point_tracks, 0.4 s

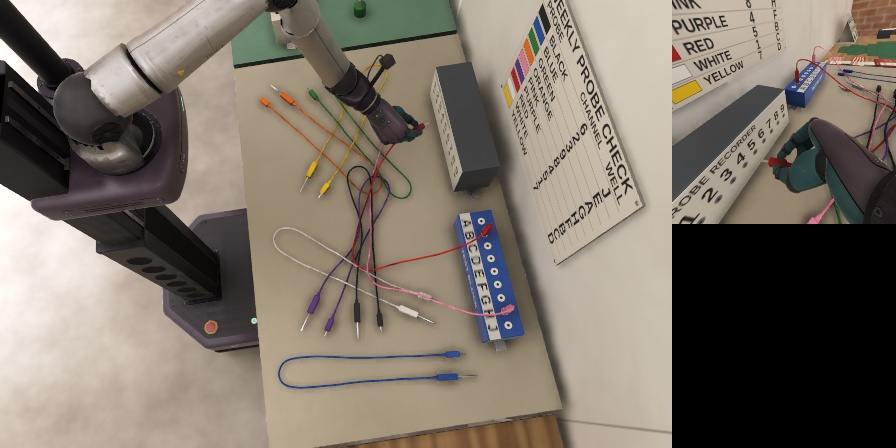R 195 -234 1218, 66 -1 75, 35 89 -30, 1, tips 16 35 124, 17 57 126, 6 45 63, -10 42 56, -22 42 51. Base. Camera 1168, -5 -33 -94
0: (386.3, 120.0, 1.128)
1: (413.3, 123.4, 1.221)
2: (416.8, 130.6, 1.215)
3: (0.016, 0.035, 0.124)
4: (0.017, 0.057, 0.126)
5: (0.006, 0.045, 0.063)
6: (-0.010, 0.042, 0.056)
7: (-0.022, 0.042, 0.051)
base: (0.000, 0.000, 0.000)

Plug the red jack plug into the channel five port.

0: (395.8, 120.9, 1.155)
1: (424.5, 129.8, 1.243)
2: (426.2, 136.9, 1.237)
3: (0.019, 0.053, 0.117)
4: (0.019, 0.039, 0.118)
6: (-0.011, 0.042, 0.056)
7: (-0.022, 0.042, 0.050)
